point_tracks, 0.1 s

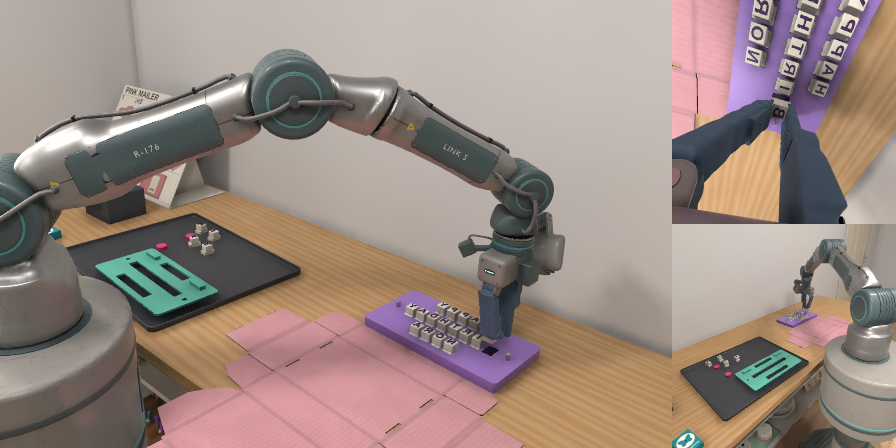R 273 173 1021, -2 93 38, 71 -25 66, 16. Base. Camera 1371, 2 -92 -38
0: (508.4, 261.8, 0.976)
1: (493.2, 330.7, 1.009)
2: (504.6, 322.8, 1.033)
base: (0.000, 0.000, 0.000)

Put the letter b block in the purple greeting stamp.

0: (508.4, 263.4, 0.977)
1: (495.7, 330.4, 1.016)
2: (502.1, 326.0, 1.029)
